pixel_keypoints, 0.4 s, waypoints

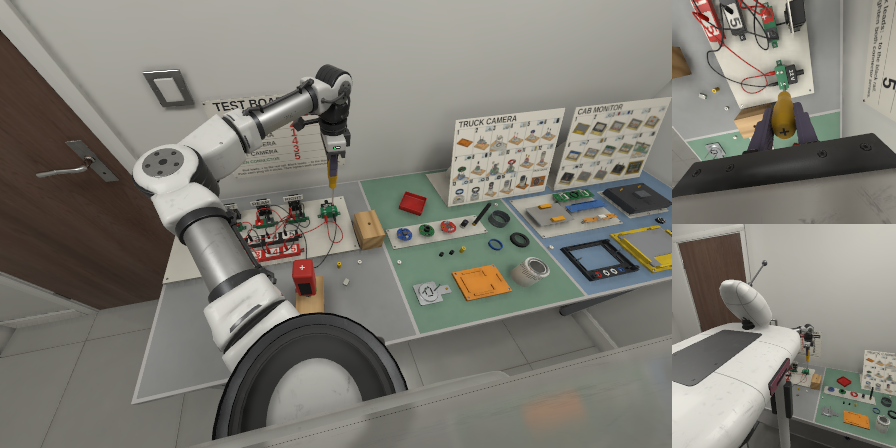R -12 -163 674, -3 61 79, -20 -78 59, 27. Base. Head -11 52. Camera 653, 0 -61 -79

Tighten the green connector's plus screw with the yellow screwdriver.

R494357496495417510490412481 B500500500 E500500
